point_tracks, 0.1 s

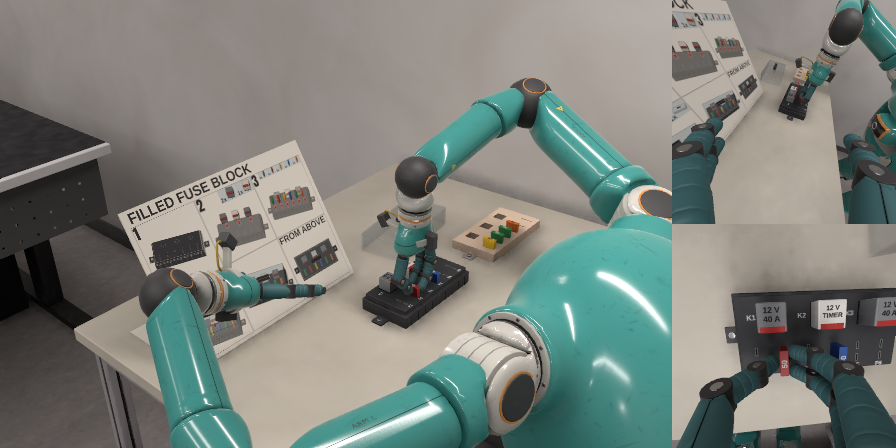R 144 114 1383, 3 83 56, 66 -44 61, 9, tips 0 -13 144, 12 13 146, -12 12 146. L -94 98 1143, 52 2 85, 85 2 -52, 126, tips 0 75 145, 12 -74 147, -12 -74 147. Base. Camera 814, -4 -88 -47
0: (413.3, 231.2, 1.316)
1: (407.1, 287.3, 1.375)
2: (416.2, 279.8, 1.392)
3: (0.000, -0.013, 0.144)
4: (0.012, 0.013, 0.146)
5: (-0.012, 0.012, 0.146)
10: (224.5, 290.2, 1.041)
11: (314.1, 289.4, 1.105)
12: (237.9, 283.0, 1.182)
13: (0.000, 0.075, 0.145)
14: (0.012, -0.074, 0.147)
15: (-0.012, -0.074, 0.147)
base: (0.000, 0.000, 0.000)

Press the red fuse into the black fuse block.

0: (413.5, 229.9, 1.315)
1: (407.4, 286.1, 1.374)
2: (416.4, 278.6, 1.391)
3: (0.000, -0.013, 0.145)
